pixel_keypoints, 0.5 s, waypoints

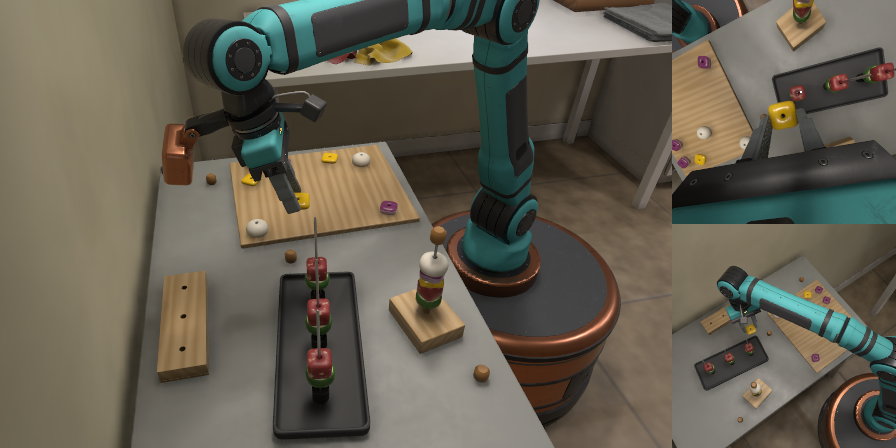R -65 -42 777, 31 73 61, 3 63 -78, 35. Camera 660, 0 -78 -63

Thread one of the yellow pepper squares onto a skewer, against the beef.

R423358453457447456456478459
